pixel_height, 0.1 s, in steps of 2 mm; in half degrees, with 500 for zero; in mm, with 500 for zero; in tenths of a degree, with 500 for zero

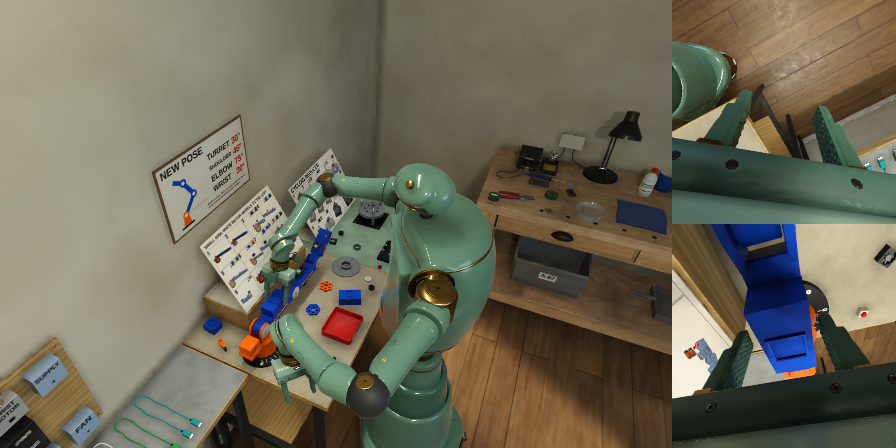R -224 1193 1101, -14 95 -28, 89 0 -46, 68. L -107 1124 683, 12 96 -24, -91 1 -41, 63. Base. Camera 1354, -1 62 79, 100 1 0

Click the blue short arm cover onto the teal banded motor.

R275292092 L299392115 B500500500
